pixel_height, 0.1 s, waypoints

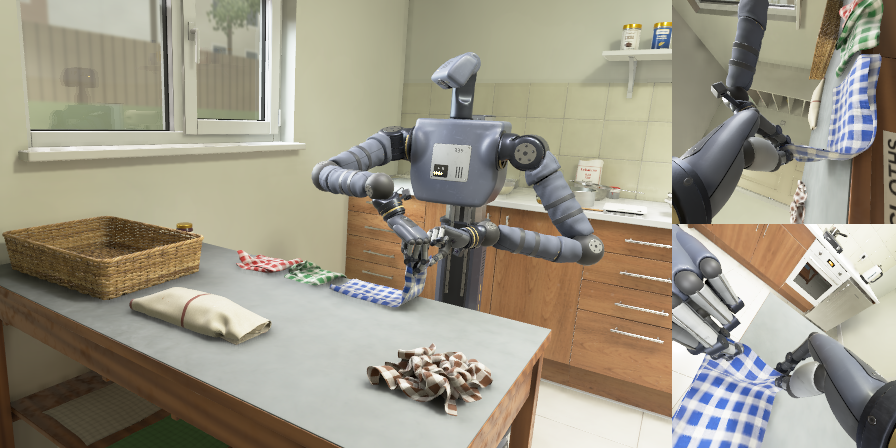R 209 363 1225, 1 100 0, 77 0 -64, 0, tips 12 37 125, 24 46 124, 7 53 126, -10 43 56, -22 42 51. L 259 361 1300, -47 51 -72, 82 55 -14, 0, tips 13 -39 125, 23 -51 125, 7 -51 127, -10 -43 56, -22 -42 51. Base. Camera 463, 1 21 98, 100 -4 0

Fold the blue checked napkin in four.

R402258118495505495500t508542478i493482491m497479487r500500500l501499501 L418251121487500481500t507458477i496519490m496522486r500500500l501501500 B500500500
